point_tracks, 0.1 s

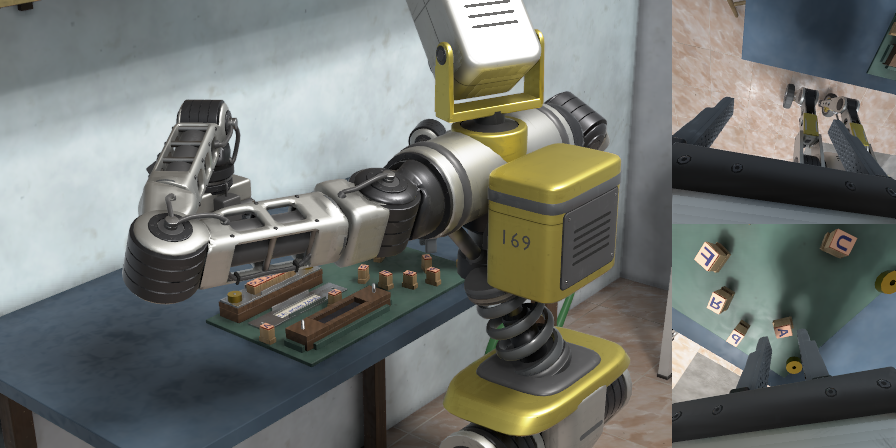R 176 35 2144, 3 93 37, -20 -36 91, 31. L -167 61 1551, 3 93 37, 68 -29 68, 110. Base. Camera 895, -3 -93 -37
0: (426.9, 182.5, 2.099)
1: (430.7, 246.5, 2.121)
2: (423.4, 236.6, 2.167)
10: (208.3, 185.3, 1.507)
11: (248.9, 252.4, 1.595)
12: (178.5, 282.2, 1.507)
base: (0.000, 0.000, 0.000)

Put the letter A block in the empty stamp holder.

0: (427.1, 189.7, 2.104)
1: (430.9, 253.5, 2.125)
2: (423.6, 243.5, 2.171)
10: (208.2, 185.5, 1.507)
11: (248.8, 252.5, 1.595)
12: (178.4, 282.4, 1.507)
